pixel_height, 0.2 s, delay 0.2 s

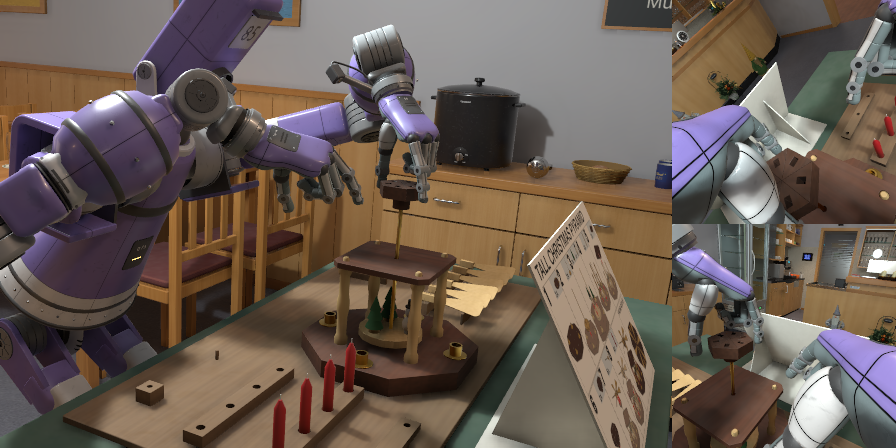R -7 207 935, 32 83 45, 94 -22 -25, 59, tips 15 -4 124, 15 97 125, 6 43 75, -10 41 66. L 112 199 1023, 0 100 0, -55 0 84, 58, tips 15 3 124, 15 -97 125, 6 -44 74, -10 -40 66. Base. Camera 485, 2 25 97, 100 -6 0

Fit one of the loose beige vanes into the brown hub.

R321200278500500500501t501500500i500500500m500500500r500500500 L401181294500500500499t500500500i500499500m500500501r500500500 B500500500
